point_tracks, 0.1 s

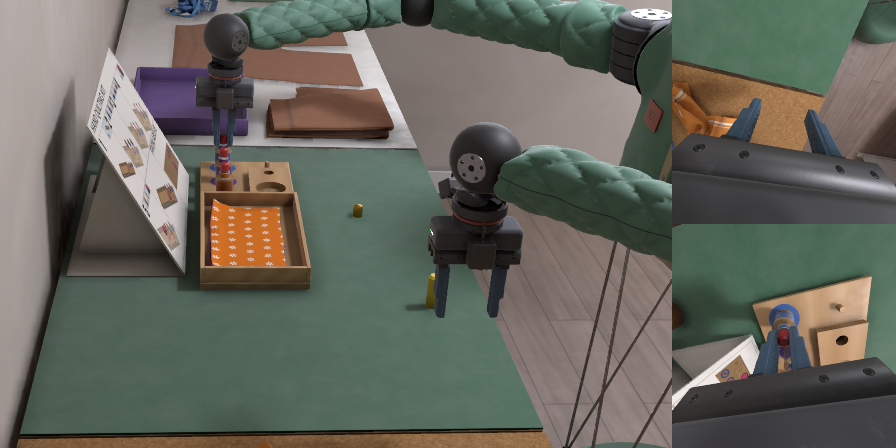R -224 -171 2230, -7 90 43, 99 2 12, 15. L 170 107 1456, -6 90 43, 99 1 12, 59. Camera 891, 6 -90 -43
0: (224.1, 79.7, 2.179)
1: (213.5, 137.1, 2.228)
2: (231.2, 137.6, 2.233)
10: (476.3, 222.2, 1.404)
11: (495.2, 305.3, 1.461)
12: (435.8, 305.3, 1.451)

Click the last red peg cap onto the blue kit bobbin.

0: (223.8, 85.0, 2.184)
1: (217.2, 142.3, 2.234)
2: (227.3, 142.5, 2.236)
10: (475.8, 222.4, 1.404)
11: (494.8, 305.5, 1.461)
12: (435.3, 305.5, 1.451)
